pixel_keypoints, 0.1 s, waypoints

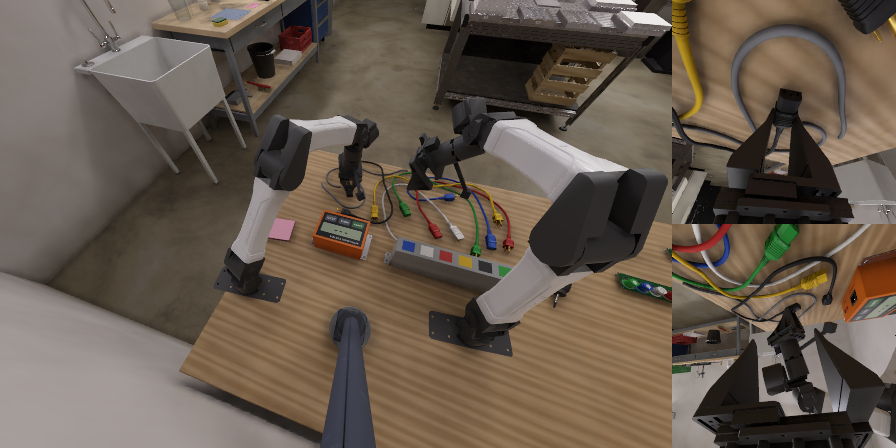R 233 -135 667, -61 12 78, -42 79 -45, 75. L 49 -132 824, -4 30 95, -100 4 -5, 25. Camera 632, 0 -55 -84

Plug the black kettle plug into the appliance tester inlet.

R618413500581415500572448501 L517421488508446490517446489
